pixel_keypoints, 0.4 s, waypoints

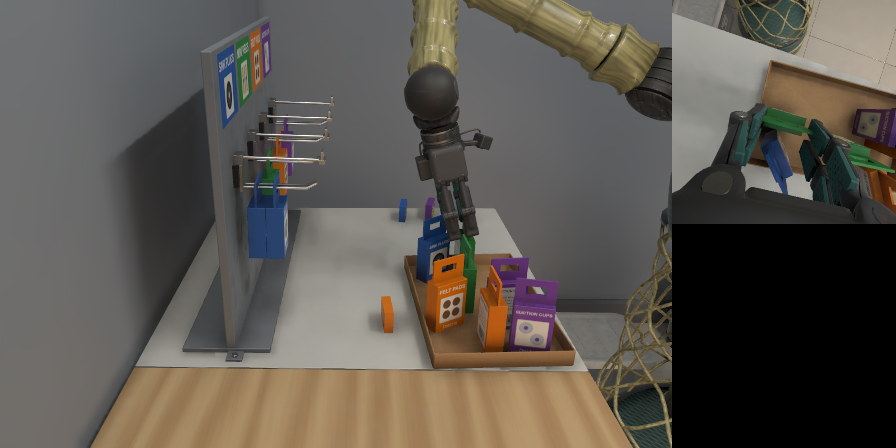R 215 -5 1077, 26 89 37, -2 38 -92, 55. Camera 522, -1 -92 -38

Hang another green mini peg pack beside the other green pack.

R607385493619471492625492496
